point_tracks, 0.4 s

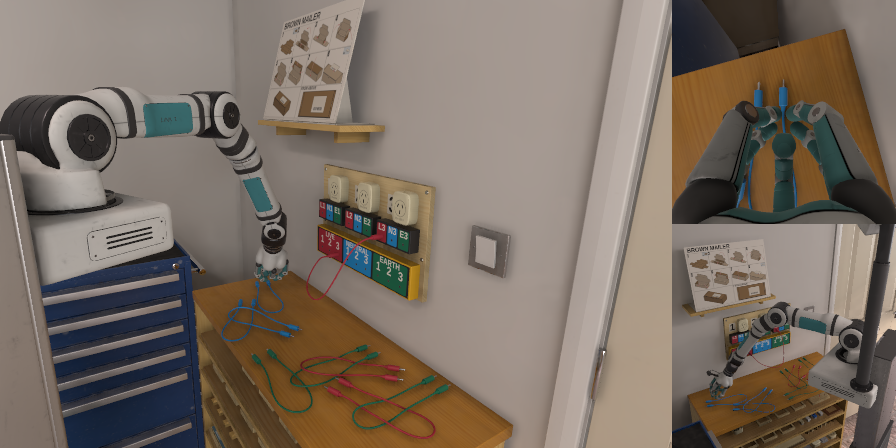R -223 178 1425, -16 70 70, 76 54 -36, 21, tips 0 -18 147, 17 -6 147, 9 13 147, 12 -17 94, -16 -5 147. Camera 593, 2 -97 -26
0: (271.3, 252.5, 1.341)
1: (265.0, 271.9, 1.433)
2: (273.5, 279.0, 1.418)
3: (0.000, -0.018, 0.147)
4: (0.017, -0.006, 0.147)
5: (0.009, 0.013, 0.147)
6: (0.012, -0.017, 0.094)
7: (-0.016, -0.005, 0.147)

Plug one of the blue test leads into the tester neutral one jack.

0: (271.2, 255.6, 1.346)
1: (264.5, 272.0, 1.443)
2: (272.8, 279.5, 1.430)
4: (0.018, -0.006, 0.147)
